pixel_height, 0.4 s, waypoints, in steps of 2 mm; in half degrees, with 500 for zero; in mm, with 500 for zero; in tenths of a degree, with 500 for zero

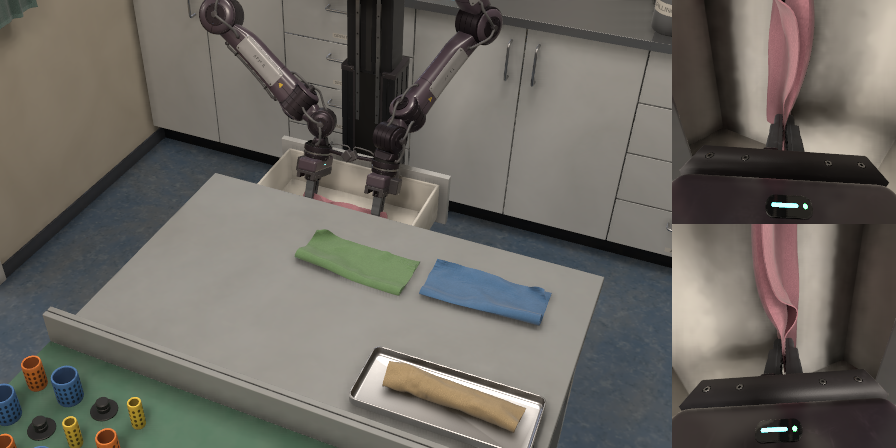R -84 1324 1763, -17 92 -36, -38 -40 -83, 4. L 80 1323 1689, -17 92 -37, 38 40 83, 4. Base. Camera 2069, -1 62 78, 100 1 0

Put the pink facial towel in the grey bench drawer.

R312203364504500498497 L377220364503500498496
